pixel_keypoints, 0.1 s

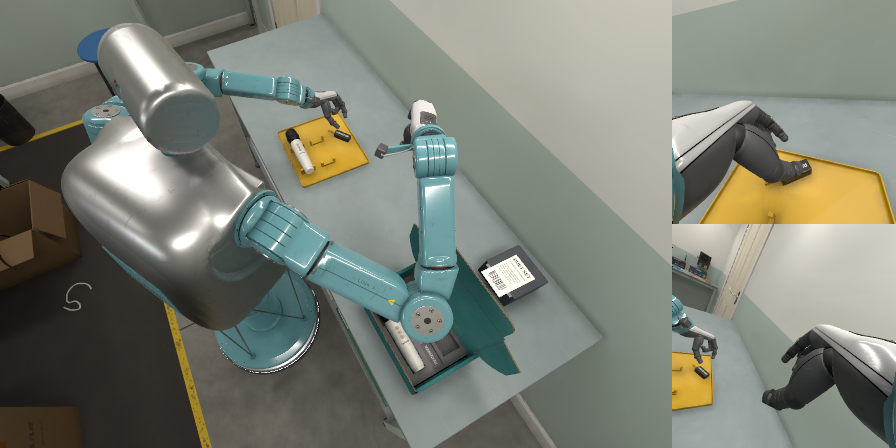R 165 -217 776, -9 0 100, 27 -96 3, 34, tips 15 13 124, 15 81 125, 6 44 74. L 16 -356 1154, 51 62 60, -48 78 -40, 24, tips 15 -20 124, 15 -74 126, 6 -44 74. Base. Camera 939, -3 -47 -88

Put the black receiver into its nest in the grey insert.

R589332500567377500573339500t500500500i500500500m500499500 L485305513499356511508341514t500501500i500500500m500500499 B500500500
